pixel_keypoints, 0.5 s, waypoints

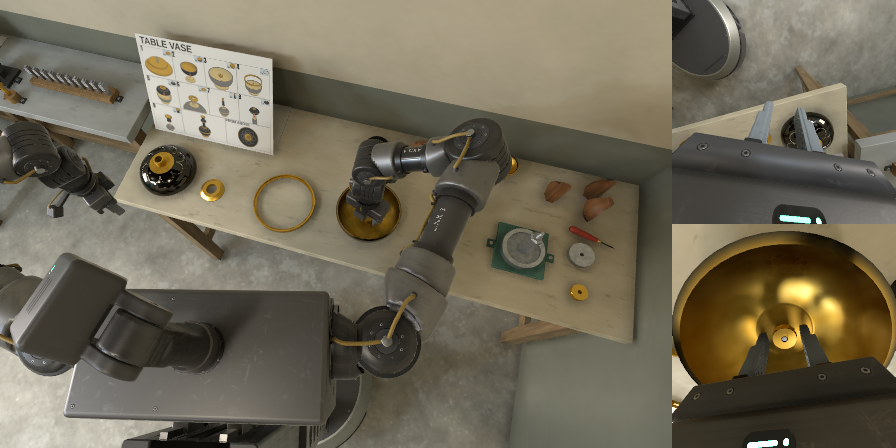R 90 -21 1131, 5 35 94, 82 52 -24, 43. L -577 -48 1030, 5 35 93, -69 -67 29, 31. Base. Camera 1098, -5 -35 -93

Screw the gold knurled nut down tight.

R531462500527485496533491504 L250441500275462500285481500 B500500500
